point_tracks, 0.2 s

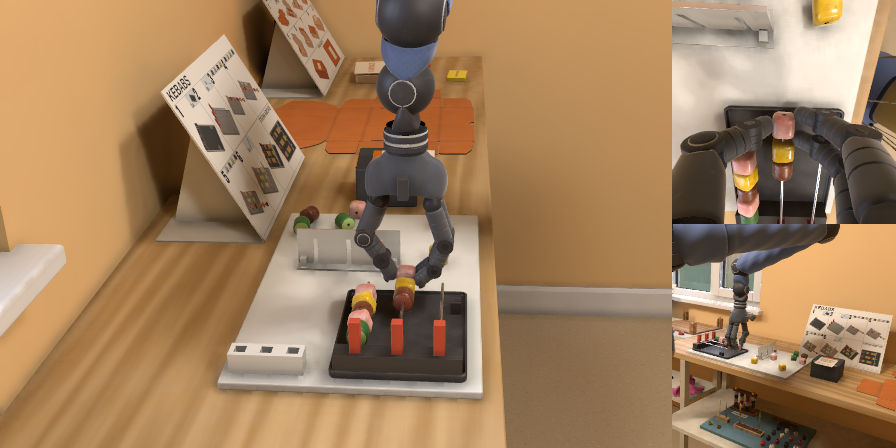R 100 62 1305, 3 92 40, 99 3 -16, 21, tips 0 -23 176, 15 21 178, -15 21 178. Base. Camera 651, -4 -91 -40
0: (405.0, 187.8, 1.257)
1: (390.9, 266.2, 1.308)
2: (420.1, 267.4, 1.301)
3: (0.000, -0.023, 0.176)
4: (0.015, 0.021, 0.178)
5: (-0.015, 0.021, 0.178)
base: (0.000, 0.000, 0.000)

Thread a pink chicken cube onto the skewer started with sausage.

0: (405.2, 189.1, 1.253)
1: (396.1, 268.0, 1.302)
2: (415.1, 268.8, 1.298)
3: (0.000, -0.011, 0.172)
4: (0.015, 0.010, 0.175)
5: (-0.015, 0.012, 0.175)
